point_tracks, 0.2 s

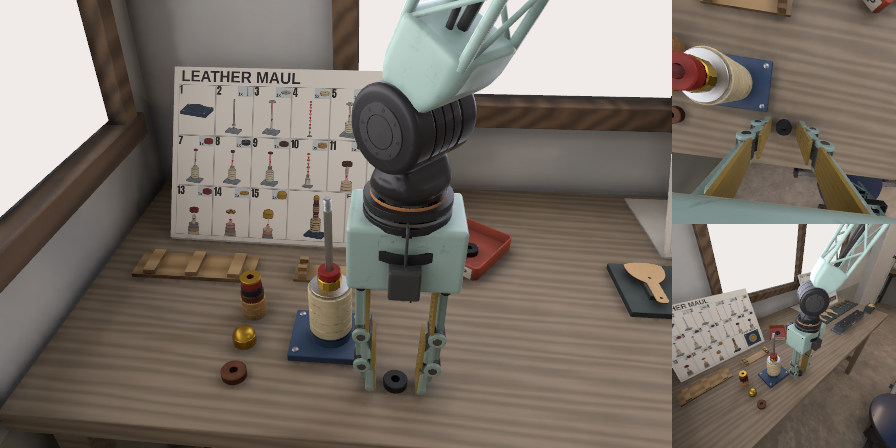R 76 184 685, 2 83 56, 99 4 -9, 50. Camera 562, -2 -83 -56
0: (400.1, 297.5, 0.618)
1: (367.5, 367.4, 0.688)
2: (423.1, 371.2, 0.682)

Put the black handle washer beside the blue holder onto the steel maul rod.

0: (400.0, 297.0, 0.618)
1: (383.3, 368.1, 0.686)
2: (407.0, 369.7, 0.683)
